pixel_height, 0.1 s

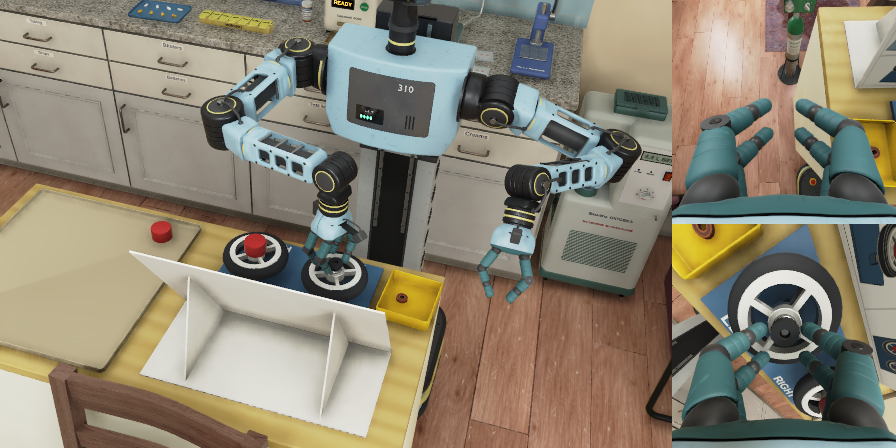R 29 1011 1088, 0 100 0, -73 0 -69, 34, tips 19 -25 131, 19 25 131, -19 25 131, -19 -25 131. L 358 971 961, -21 76 -61, -95 0 32, 24, tips 19 20 130, 19 -21 131, -19 -20 131, -19 20 131. Base. Camera 1112, 3 64 76, 100 -4 0

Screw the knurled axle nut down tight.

R327260102500425500499t500500500i500500500m500500500r500500500 L499292141500500500501i500499500m500500500r500501500 B500500500
